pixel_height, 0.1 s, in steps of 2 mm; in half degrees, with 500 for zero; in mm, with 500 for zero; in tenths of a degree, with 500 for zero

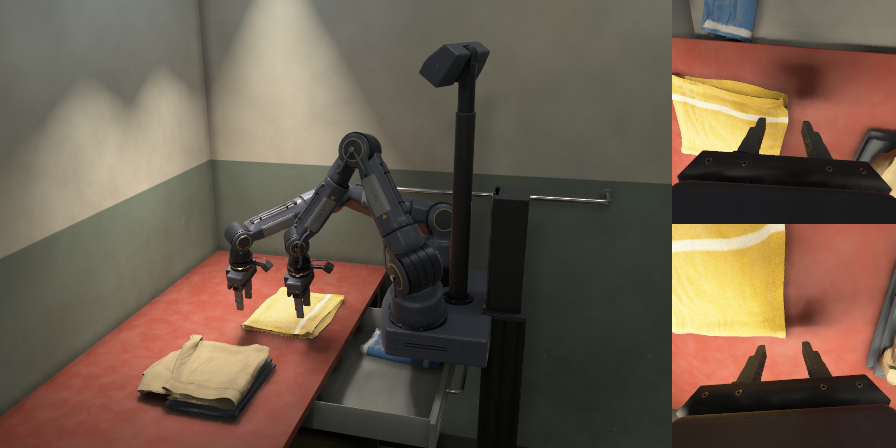R -291 841 1806, -2 98 19, -29 18 -94, 51. L -109 840 1747, 5 99 16, -28 17 -95, 51. Base. Camera 1768, -1 32 95, 100 2 0

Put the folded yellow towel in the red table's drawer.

R244300462 L303308463500500500500
